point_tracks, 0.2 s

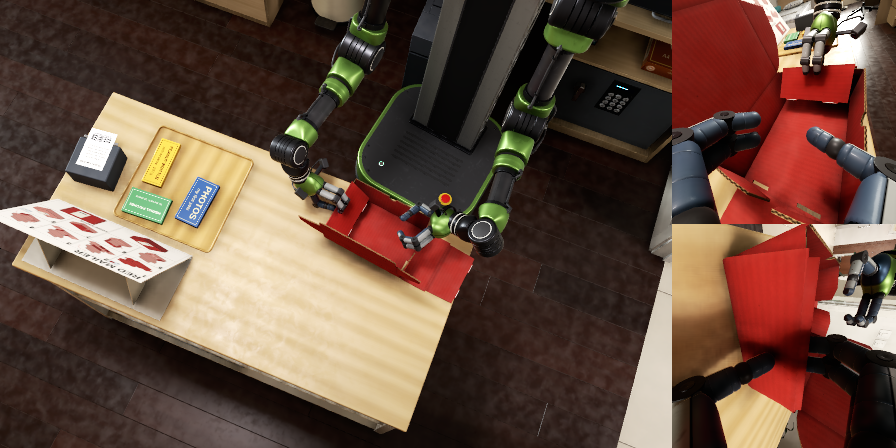R 12 -37 1834, 73 61 29, 47 -14 -87, 24, tips 0 -17 124, 12 25 131, -12 23 132. L 165 9 1764, -93 13 35, 13 -76 64, 44, tips 0 31 129, 12 -30 130, -12 -30 130. Base. Camera 2548, 1 -32 -95
0: (306.4, 181.5, 1.799)
1: (335.5, 210.7, 1.854)
2: (343.3, 208.1, 1.815)
3: (0.000, -0.017, 0.124)
4: (0.012, 0.025, 0.131)
5: (-0.012, 0.023, 0.132)
10: (443.6, 220.4, 1.722)
11: (399.1, 217.2, 1.784)
12: (397.4, 236.0, 1.743)
13: (0.000, 0.031, 0.129)
14: (0.012, -0.030, 0.130)
15: (-0.012, -0.030, 0.130)
base: (0.000, 0.000, 0.000)

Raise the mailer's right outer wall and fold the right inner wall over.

0: (306.4, 183.0, 1.808)
1: (336.9, 211.5, 1.856)
2: (342.0, 209.8, 1.830)
3: (0.000, -0.015, 0.124)
4: (0.012, 0.009, 0.126)
5: (-0.012, 0.006, 0.126)
10: (443.2, 214.9, 1.728)
11: (397.8, 213.6, 1.784)
12: (399.3, 235.4, 1.754)
14: (0.012, -0.031, 0.130)
15: (-0.012, -0.031, 0.130)
